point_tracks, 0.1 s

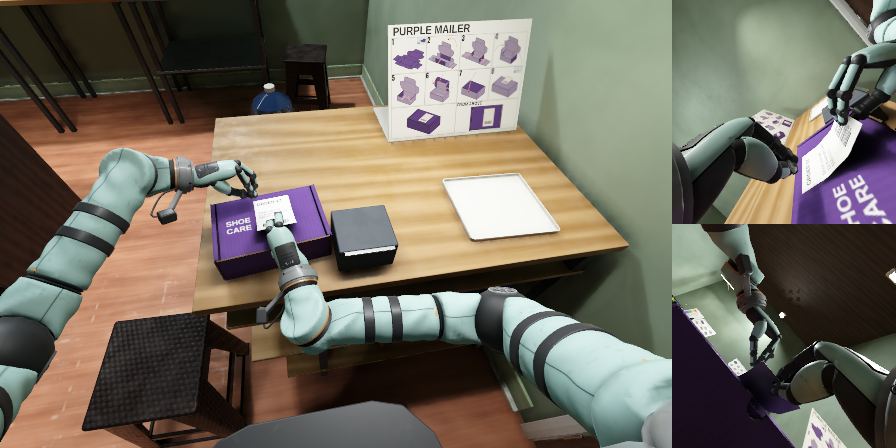R -114 4 583, -24 -39 89, -21 -87 -44, 0, tips 13 36 104, 17 45 105, 3 44 105. L -171 -64 618, 49 41 77, -76 64 14, 0, tips 12 -33 104, 18 -40 105, 4 -41 105. Base. Head -10 46. Camera 1387, 2 -62 -79
0: (280.5, 255.4, 0.476)
1: (277.3, 229.6, 0.587)
2: (274.2, 220.5, 0.579)
3: (0.013, 0.036, 0.104)
4: (0.017, 0.045, 0.105)
5: (0.003, 0.044, 0.105)
10: (202.4, 157.6, 0.525)
11: (247.6, 194.7, 0.619)
12: (254.7, 188.3, 0.616)
13: (0.012, -0.033, 0.104)
14: (0.018, -0.040, 0.105)
15: (0.004, -0.041, 0.105)
base: (0.000, 0.000, 0.000)
head: (-0.173, 0.802)

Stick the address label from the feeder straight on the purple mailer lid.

0: (280.7, 257.6, 0.478)
1: (277.4, 231.6, 0.590)
2: (274.3, 222.6, 0.581)
3: (0.013, 0.045, 0.101)
4: (0.017, 0.038, 0.102)
5: (0.003, 0.040, 0.103)
10: (215.0, 158.7, 0.534)
11: (257.7, 194.9, 0.628)
12: (264.7, 188.6, 0.626)
13: (0.012, -0.037, 0.103)
14: (0.019, -0.041, 0.105)
15: (0.004, -0.040, 0.105)
